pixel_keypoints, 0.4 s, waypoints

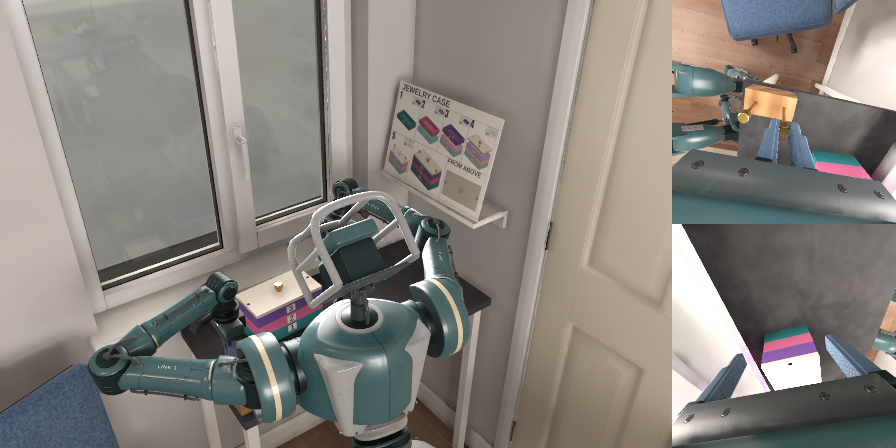R -13 86 1892, -20 91 37, 58 41 -70, 110. L -269 330 1571, 2 86 52, -54 -43 73, 15. Base. Camera 1240, -2 -85 -52

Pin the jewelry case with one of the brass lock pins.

R503484498483524498507551498 L390632497393684494396690501 B500500500
